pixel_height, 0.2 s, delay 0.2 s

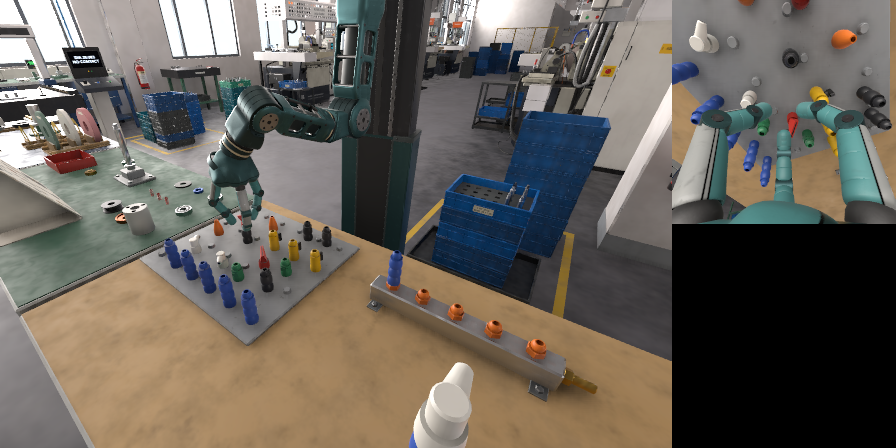R -208 337 577, 0 100 0, 100 0 -4, 34, tips 0 -25 152, 22 13 152, -22 13 153. Base. Camera 438, 0 52 85, 100 1 0

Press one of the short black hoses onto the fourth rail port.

R241211100500500500501t500500500i500500500m500500500
